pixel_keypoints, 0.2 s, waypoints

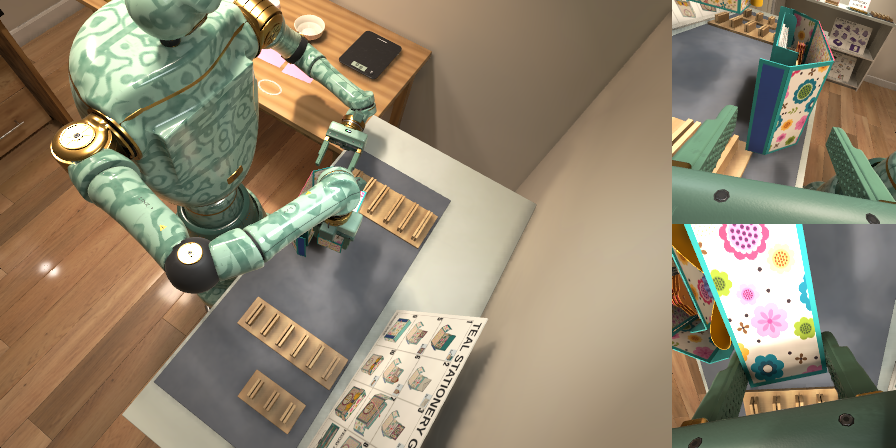R -10 32 972, -7 46 89, 92 38 -13, 61. L -7 -160 1168, -40 90 -19, -92 -38 12, 80. Base. Camera 1875, 7 -46 -89

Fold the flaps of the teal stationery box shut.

R498482500480510500510528500 L512362499480407499512427499 B500500500
